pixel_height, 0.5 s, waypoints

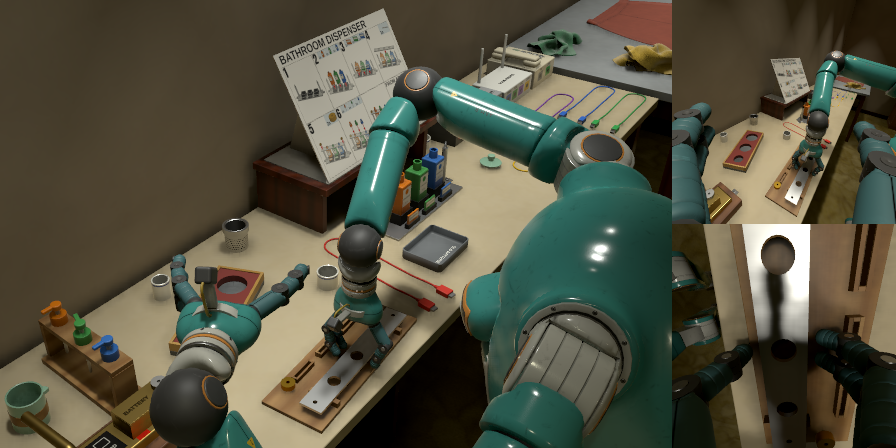R 41 939 1024, 0 100 0, -84 0 54, 57, tips 0 -38 145, 12 37 147, -12 37 147. L -115 547 737, 9 7 99, 100 -5 -8, 126, tips 0 75 145, 12 -74 147, -12 -74 147. Base. Camera 969, 0 54 84, 100 0 0

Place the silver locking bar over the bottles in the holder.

R356350036500500500467t500529493i500476496m500476496 L238272422 B500500500
